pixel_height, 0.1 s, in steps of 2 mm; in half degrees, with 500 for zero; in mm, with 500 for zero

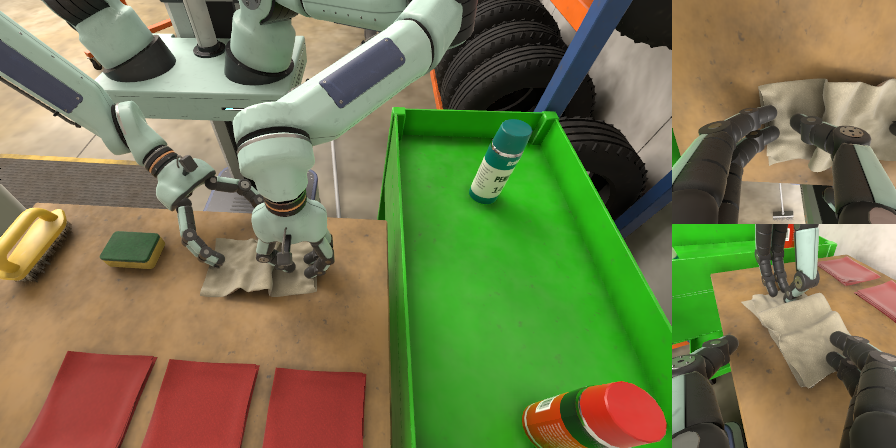R -201 516 372, 70 56 -45, -53 -1 -85, 120, tips 0 -73 176, 15 70 178, -15 71 178. L -78 523 300, 0 100 0, -100 -1 -6, 14, tips 0 19 176, 15 -18 177, -15 -17 177. Camera 1345, -2 80 60, 100 2 0

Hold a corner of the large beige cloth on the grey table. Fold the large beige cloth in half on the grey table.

R239231414500500500499t500501500i500500500m500500500 L304263411500500500501t500500500i500500500m500499500
